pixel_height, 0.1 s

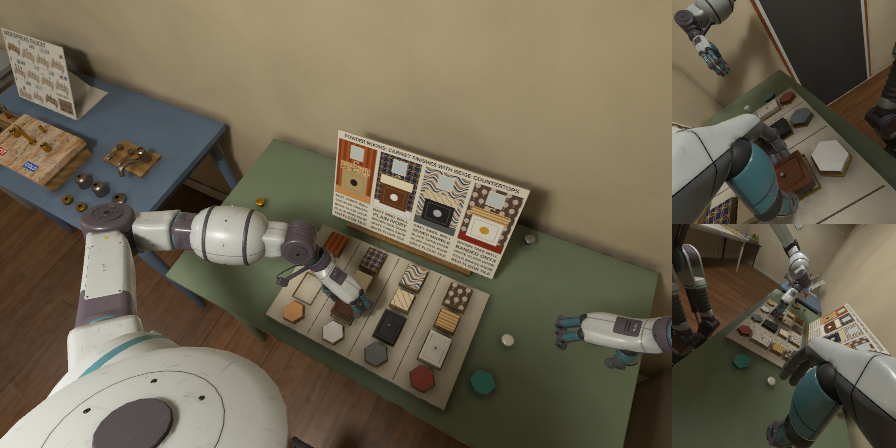R 412 941 235, 1 100 -1, -83 1 55, 70, tips 22 12 153, 34 103 155, 9 103 154. L -109 1087 421, 0 100 0, -87 0 49, 52, tips 21 -21 153, 34 -93 154, 9 -93 154. Base. Camera 1143, -11 84 53, 99 13 0

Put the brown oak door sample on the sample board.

R587349202500500500501t500500500i500501500m500500500 L346303047500500500485t502469493i498515497m499514496 B500500500
